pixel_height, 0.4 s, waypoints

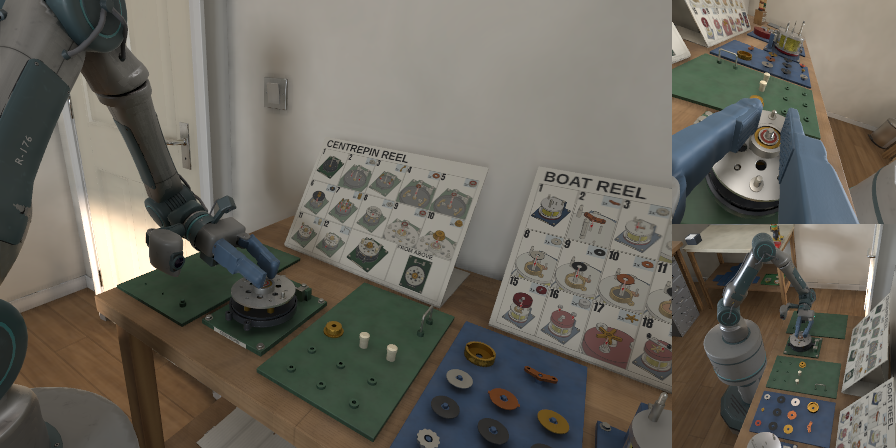R -107 341 592, 80 27 -54, -55 -4 -83, 25. Base. Camera 431, 3 37 93, 100 -7 0

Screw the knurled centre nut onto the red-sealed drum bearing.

R265272101506492513510 B500500500
